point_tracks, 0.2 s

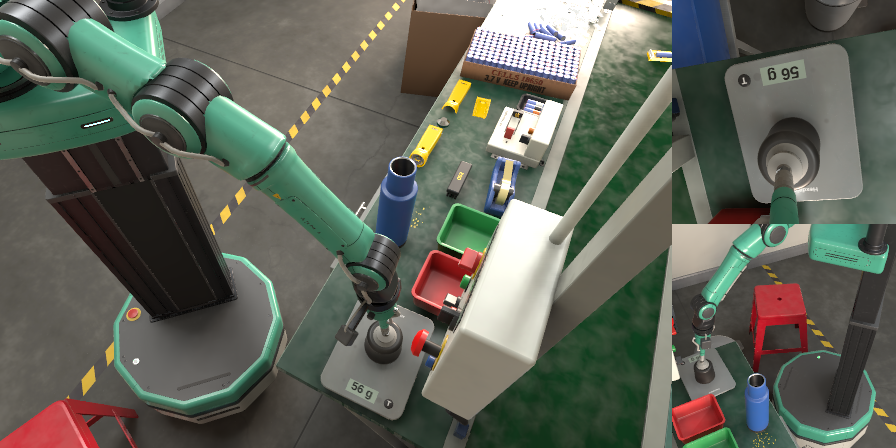R 96 217 853, 16 60 79, -84 -34 43, 0. Camera 908, -1 -56 -83
0: (380.5, 308.6, 0.759)
1: (390.2, 338.9, 0.849)
2: (380.9, 334.2, 0.857)

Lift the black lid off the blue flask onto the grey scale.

0: (380.6, 308.7, 0.759)
1: (399.8, 343.8, 0.841)
2: (371.9, 329.8, 0.866)
